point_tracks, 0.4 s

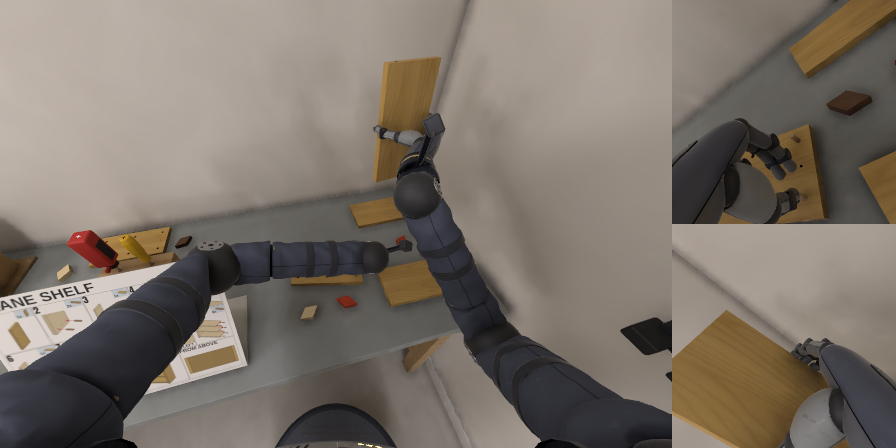R 142 -218 523, -42 -67 62, 91 -31 28, 96, tips 14 -11 121, 21 119 116, 3 119 116, -13 119 115, -28 112 97. L 59 129 733, 1 68 73, 33 69 -64, 15, tips 14 -32 124, 24 -62 125, 6 -62 125, -10 -40 66, -21 -39 60. Base. Head 0 47. Camera 674, 0 -68 -73
0: (437.9, 149.2, 0.449)
1: (377.5, 128.2, 0.507)
2: (421.8, 118.1, 0.540)
3: (0.014, -0.011, 0.121)
4: (0.021, 0.119, 0.116)
5: (0.003, 0.119, 0.116)
6: (-0.013, 0.119, 0.115)
7: (-0.028, 0.112, 0.097)
10: (356.5, 240.6, 0.645)
11: (356.4, 269.9, 0.722)
12: (352.0, 260.7, 0.744)
13: (0.014, -0.032, 0.124)
14: (0.024, -0.062, 0.125)
15: (0.006, -0.062, 0.125)
16: (-0.010, -0.040, 0.066)
17: (-0.021, -0.039, 0.060)
base: (0.000, 0.000, 0.000)
head: (0.001, 0.821)

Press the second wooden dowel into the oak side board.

0: (437.6, 148.9, 0.451)
1: (377.4, 128.1, 0.509)
2: (421.5, 118.0, 0.542)
3: (0.017, 0.014, 0.124)
4: (0.021, 0.105, 0.120)
5: (0.004, 0.114, 0.118)
6: (-0.013, 0.114, 0.117)
10: (355.6, 243.8, 0.658)
11: (355.5, 272.4, 0.735)
12: (351.1, 263.1, 0.758)
13: (0.018, -0.031, 0.125)
15: (0.006, -0.062, 0.126)
16: (-0.010, -0.041, 0.066)
head: (-0.001, 0.821)
